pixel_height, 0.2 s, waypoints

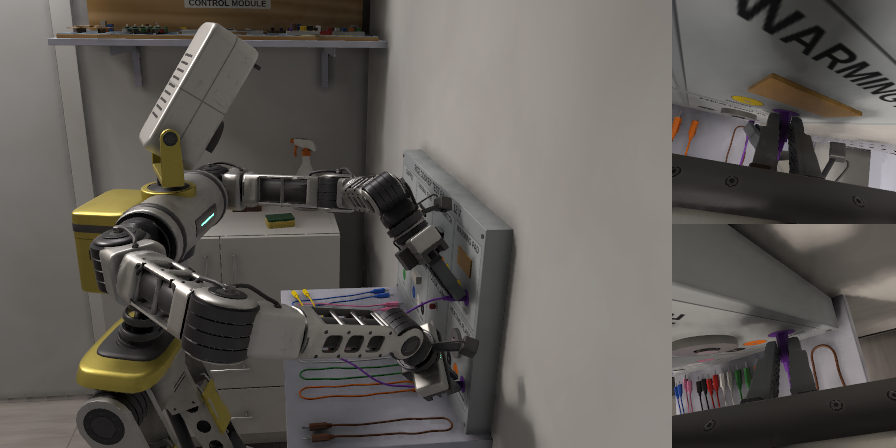R 209 597 896, 53 71 46, 9 50 -86, 11. L 209 439 928, 60 75 -29, 9 -43 -90, 11. Base. Camera 685, 0 32 95, 100 -1 0

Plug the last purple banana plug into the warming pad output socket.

R450381089500500500489 L454291245500500500489 B500500500
